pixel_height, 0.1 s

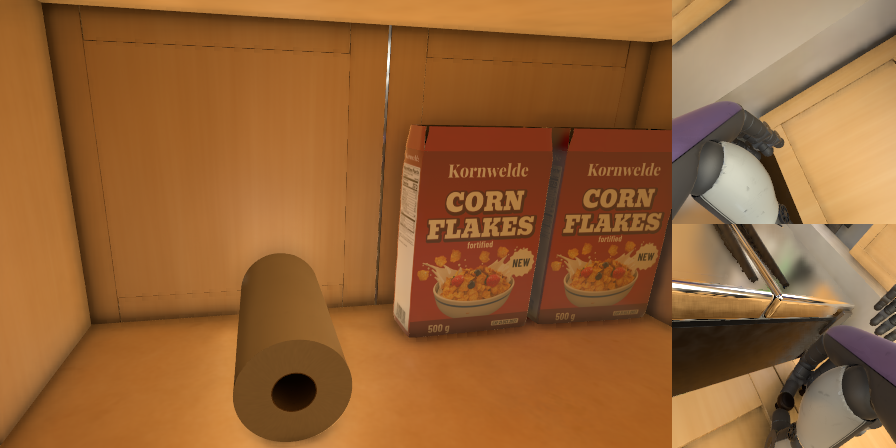R 39 250 632, 21 0 -98, 80 57 17, 2, tips 29 63 195, 31 107 196, 11 76 117, -17 71 104, -37 71 94. L 261 266 845, -27 -6 -96, -96 -9 27, 168, tips 26 18 216, 37 -182 218, 7 -183 219, -22 -184 213, -49 -181 180. Camera 310, 1 27 96, 100 -2 0

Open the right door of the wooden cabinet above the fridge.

R345258068500495500498t502514493i503479492m500500495r499501495l500501496 L448237048500500504500
